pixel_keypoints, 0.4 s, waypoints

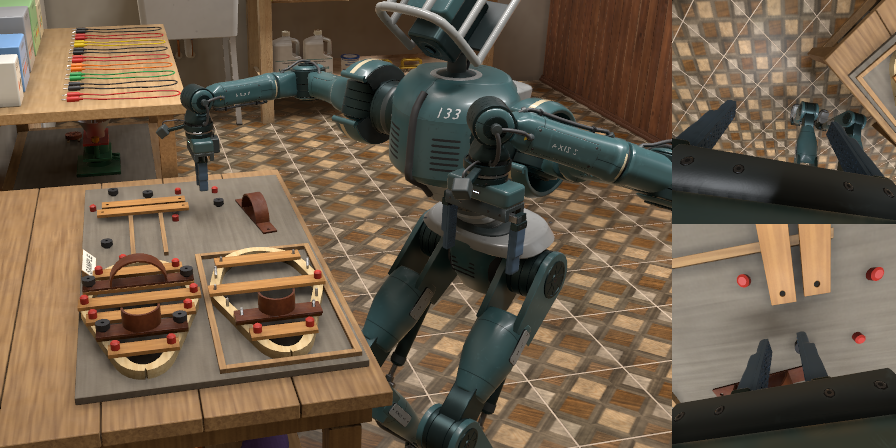R -323 -99 2102, 0 91 40, -31 -39 87, 32. L 220 43 1333, -1 91 41, -69 -30 66, 110. Base. Camera 855, 0 -91 -41

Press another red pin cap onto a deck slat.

R337356552342429552338418551 L648431500 B500500500
